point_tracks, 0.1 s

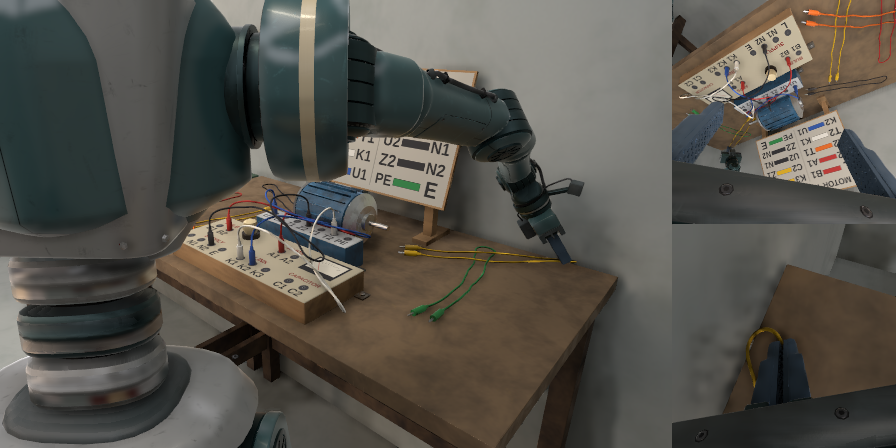R 473 67 988, 56 79 23, -15 37 -92, 2. L -402 -269 826, 43 68 59, -15 -59 79, 110. Base. Camera 456, 0 -93 -37
0: (535.6, 209.1, 0.961)
1: (561.0, 253.0, 0.998)
2: (564.1, 257.6, 0.978)
10: (49.8, 2.7, 0.755)
11: (112.2, 56.7, 0.878)
12: (94.8, 82.1, 0.775)
base: (0.000, 0.000, 0.000)

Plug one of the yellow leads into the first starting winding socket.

0: (534.4, 186.6, 0.941)
1: (560.7, 232.2, 0.979)
2: (563.6, 236.2, 0.960)
10: (49.3, 2.5, 0.754)
11: (111.8, 56.5, 0.877)
12: (94.4, 81.9, 0.774)
